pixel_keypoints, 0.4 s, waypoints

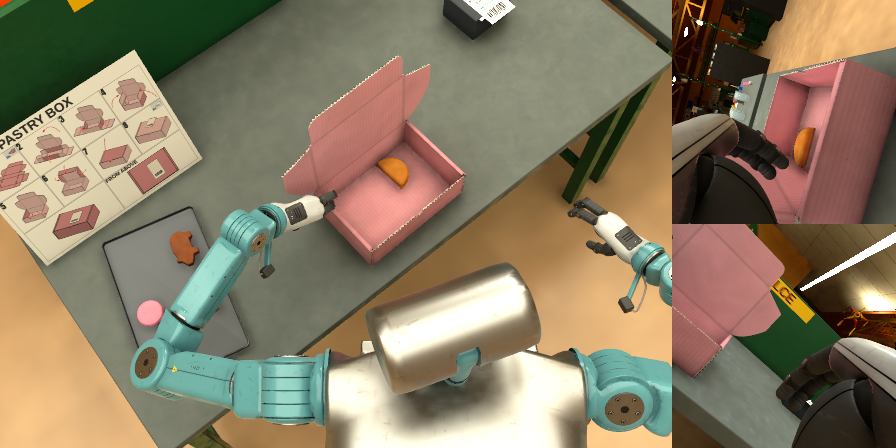R 491 9 1493, -27 -9 96, -50 -84 -22, 60, tips 15 9 124, 21 84 125, 5 84 125. L -56 -28 1552, 4 -9 100, -92 39 7, 81, tips 15 2 125, 21 -94 126, 4 -95 125. Base. Camera 1527, -6 -40 -91

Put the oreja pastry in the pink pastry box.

R783515500752528500737482501t500500500i500500500m500500500 L390537491379550491426533492t500500500i500500500m500500500 B500500500
